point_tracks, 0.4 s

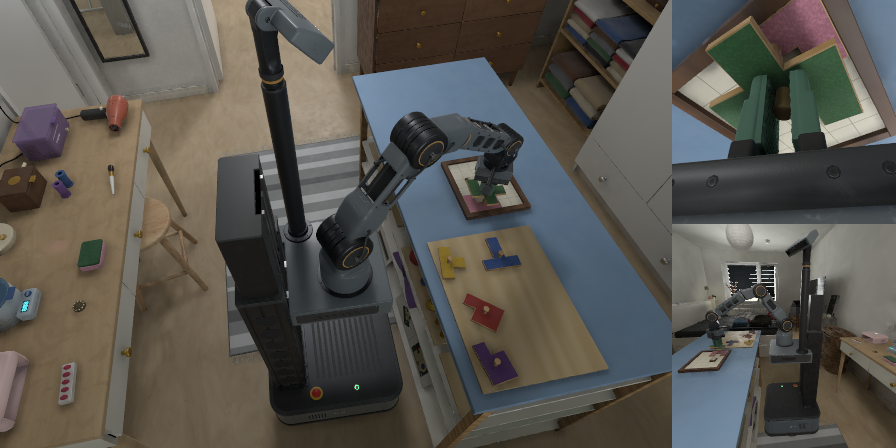R 454 -108 1283, 3 60 80, -97 -18 17, 13. Base. Camera 1070, -3 -59 -81
0: (496.5, 158.2, 1.187)
1: (491.3, 187.9, 1.280)
2: (480.0, 186.1, 1.286)
base: (0.000, 0.000, 0.000)

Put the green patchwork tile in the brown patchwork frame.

0: (486.7, 149.8, 1.231)
1: (479.8, 178.4, 1.326)
2: (473.2, 177.7, 1.328)
